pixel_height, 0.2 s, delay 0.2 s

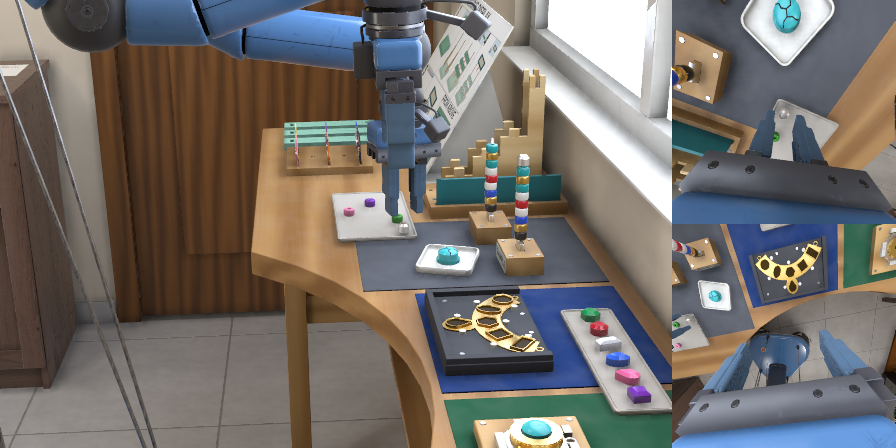R 61 326 1136, 2 100 0, 2 0 -100, 94. L 85 502 1434, 0 100 0, -96 0 -29, 27. Base. Camera 553, -1 35 94, 100 3 0

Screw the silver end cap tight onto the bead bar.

R396143228 L403209043500500500500 B500500500
